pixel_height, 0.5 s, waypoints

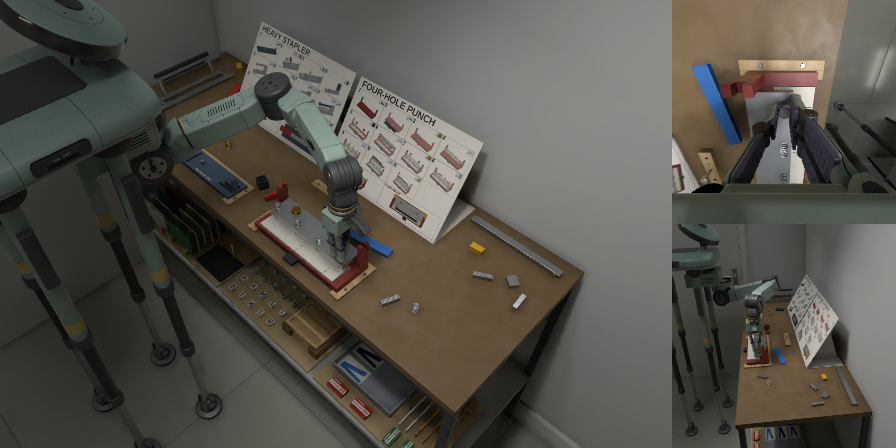R 13 1107 950, -1 100 -2, -71 -2 -70, 14. Base. Camera 1201, 0 73 68, 100 0 0

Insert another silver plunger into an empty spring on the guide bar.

R340249092500500500511 B500500500
